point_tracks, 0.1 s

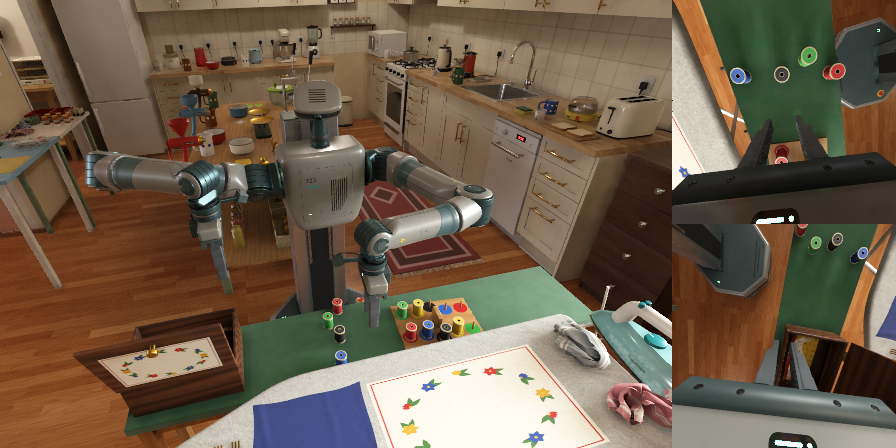R -291 121 937, 4 84 54, 29 50 -81, 20. L 95 248 989, 4 84 54, -15 -53 83, 42. Base. Camera 1633, -3 -84 -54
0: (211.4, 231.1, 0.873)
1: (221.4, 265.4, 0.953)
2: (222.0, 274.8, 0.921)
10: (370.8, 281.3, 0.925)
11: (367.5, 306.3, 1.016)
12: (372.8, 323.4, 0.963)
base: (0.000, 0.000, 0.000)

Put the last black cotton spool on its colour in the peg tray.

0: (211.4, 231.1, 0.873)
1: (221.5, 265.3, 0.953)
2: (222.1, 274.8, 0.921)
10: (352.3, 282.5, 0.924)
11: (350.4, 307.6, 1.015)
12: (354.8, 324.7, 0.963)
